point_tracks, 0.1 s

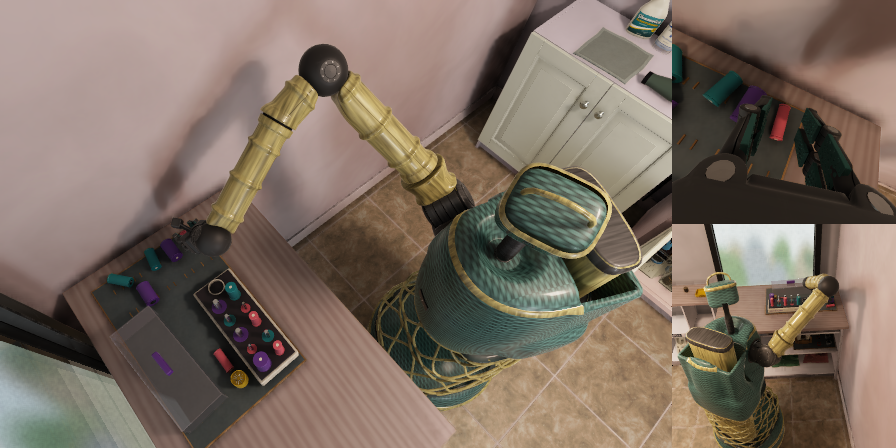R -428 30 1239, -55 -3 83, 62 -68 39, 42. Base. Camera 1212, 3 -47 -88
0: (199.3, 235.7, 1.139)
1: (179.1, 240.7, 1.227)
2: (195.4, 226.0, 1.251)
base: (0.000, 0.000, 0.000)

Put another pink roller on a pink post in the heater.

0: (198.0, 236.5, 1.152)
1: (179.1, 240.9, 1.242)
2: (195.5, 226.6, 1.265)
